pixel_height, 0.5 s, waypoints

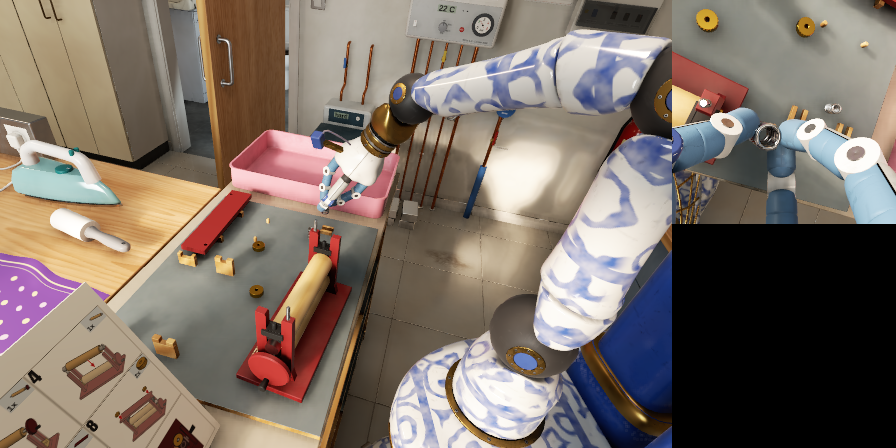R 18 407 625, -46 87 18, 36 0 93, 9, tips 0 -26 146, 5 1 147, -6 1 147. Base. Camera 621, 5 60 80, 100 -8 0

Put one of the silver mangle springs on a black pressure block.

R330207225498497496498t500505499i490496494m511496494
